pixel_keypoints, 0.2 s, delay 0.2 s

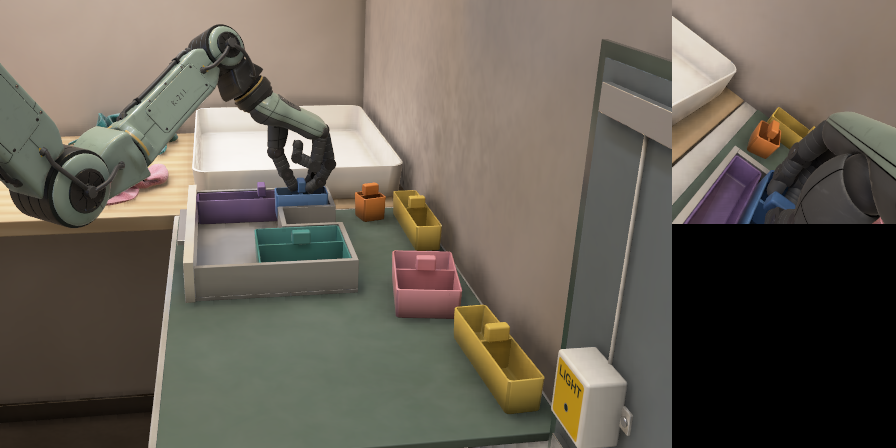R -59 -72 1351, 4 92 38, 99 -9 14, 8, tips 20 42 148, 30 70 150, 8 70 150, -13 51 67. Base. Camera 528, 1 -93 -37

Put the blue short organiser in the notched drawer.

R463347506461450506473448505t501520493i498489496m499490496r500499501 B500500500
